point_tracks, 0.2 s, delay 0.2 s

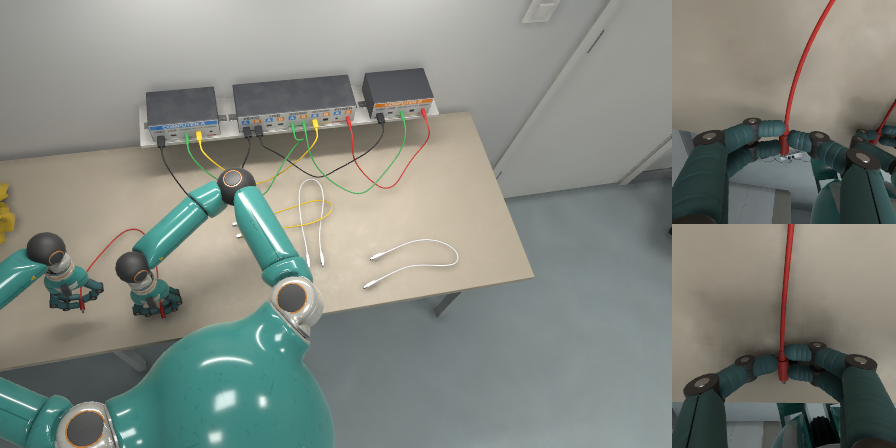R -459 228 1347, 1 56 83, 93 -31 20, 7, tips 0 -14 130, 12 8 131, -12 11 131. L -629 192 1255, -8 59 80, 94 -23 27, 3, tips 0 11 130, 12 -7 130, -12 -10 131. Base. Camera 1347, 10 -45 -89
0: (147.5, 288.9, 1.247)
1: (156.7, 310.9, 1.344)
2: (166.8, 307.4, 1.349)
3: (0.000, -0.014, 0.130)
4: (0.012, 0.008, 0.131)
5: (-0.012, 0.011, 0.131)
10: (63.9, 276.0, 1.159)
11: (85.5, 299.5, 1.258)
12: (75.6, 302.0, 1.252)
13: (0.000, 0.011, 0.130)
14: (0.012, -0.007, 0.130)
15: (-0.012, -0.010, 0.131)
base: (0.000, 0.000, 0.000)

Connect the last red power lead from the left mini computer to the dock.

0: (147.5, 288.9, 1.247)
1: (158.0, 310.4, 1.345)
2: (165.6, 307.8, 1.349)
3: (0.000, 0.010, 0.112)
4: (0.012, -0.009, 0.118)
5: (-0.012, -0.010, 0.117)
10: (63.9, 276.0, 1.159)
11: (84.9, 299.7, 1.257)
12: (76.2, 301.9, 1.252)
13: (0.000, -0.013, 0.109)
14: (0.012, 0.011, 0.116)
15: (-0.012, 0.013, 0.115)
